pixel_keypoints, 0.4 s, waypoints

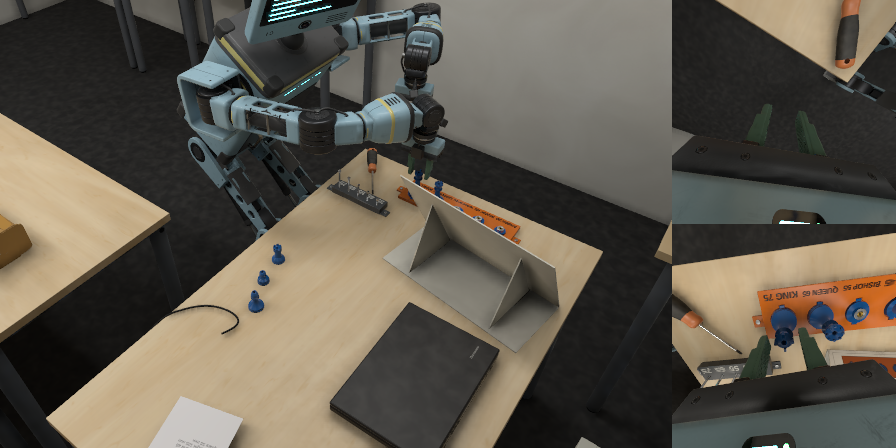R 242 -151 1707, -1 73 69, 87 35 -36, 40. L 238 -336 1859, -1 72 69, -93 -26 26, 34. Base. Camera 1898, 0 -73 -69

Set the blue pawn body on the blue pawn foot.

R568352486554399487573409487 L577291500 B500500500
